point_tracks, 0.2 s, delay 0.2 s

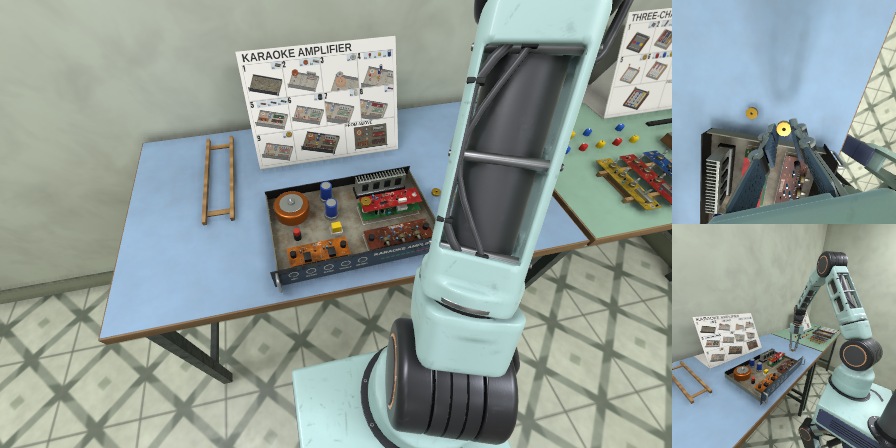R 290 -76 748, 0 58 81, 64 62 -45, 22. Base. Camera 644, 0 -59 -81
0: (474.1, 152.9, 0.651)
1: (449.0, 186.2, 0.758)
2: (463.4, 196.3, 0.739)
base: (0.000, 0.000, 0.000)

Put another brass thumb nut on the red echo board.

0: (437.9, 141.4, 0.645)
1: (421.9, 179.2, 0.747)
2: (427.2, 184.6, 0.736)
